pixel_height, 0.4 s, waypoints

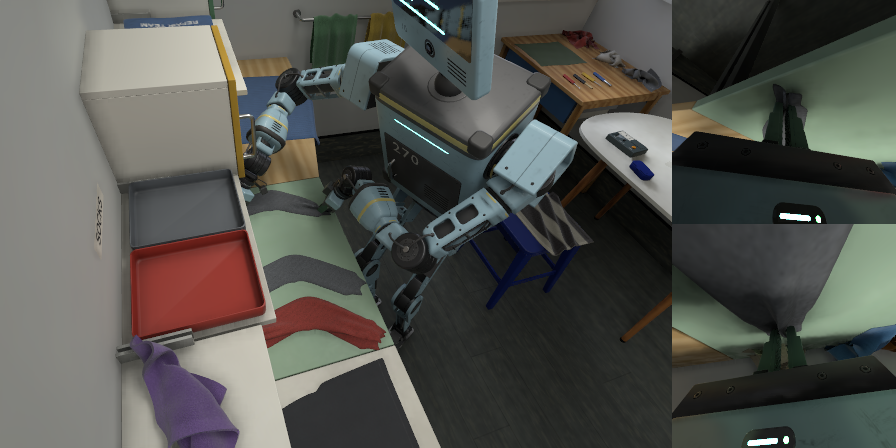R -279 995 888, -53 74 -42, 61 -1 -79, 10. L 50 995 941, -44 88 18, -37 1 -93, 6. Base. Camera 1012, 7 75 66, 100 -10 0

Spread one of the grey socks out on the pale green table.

R220213014501500500497 L321208013500500499497 B500500500
